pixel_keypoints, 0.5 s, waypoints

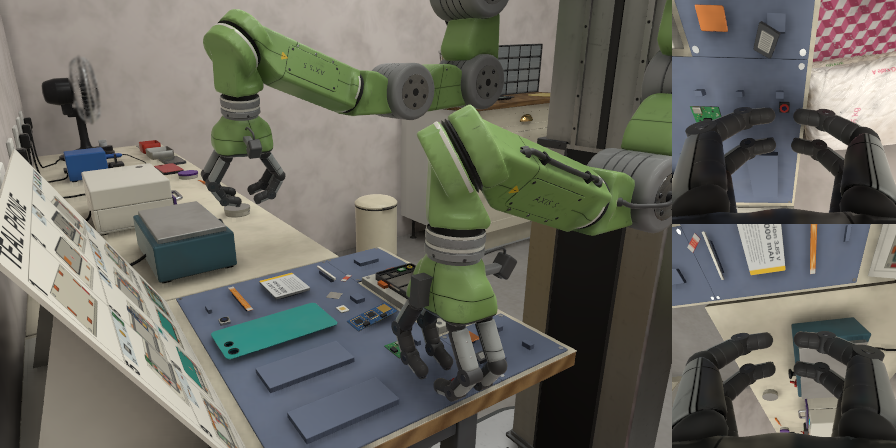R -154 -39 841, -5 87 50, -91 17 -38, 20, tips 18 -18 131, 18 18 131, -18 18 131, -18 -18 131. L 119 174 553, -1 96 29, 49 26 -83, 17, tips 18 17 131, 18 -17 131, -18 -16 130, -18 16 130. Base. Camera 359, -4 -95 -32

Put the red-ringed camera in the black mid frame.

R405363500419461499399467501t500500500i500500500m500500500r500500500 L614598508612753517598736498t500493500i500507499m500507500r500493500 B500500500
